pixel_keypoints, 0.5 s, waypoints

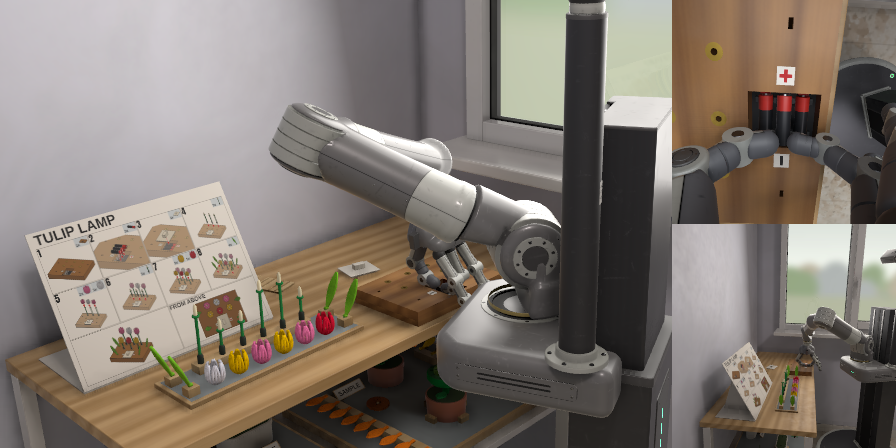R 216 134 1929, 16 90 41, 67 21 -71, 7, tips 0 -17 158, 30 105 172, 0 13 160, -30 102 173. Base. Camera 1608, -6 -94 -33

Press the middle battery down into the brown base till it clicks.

R595521498599594499607598502t500503498i500493504m500493497r500493503 B500500500
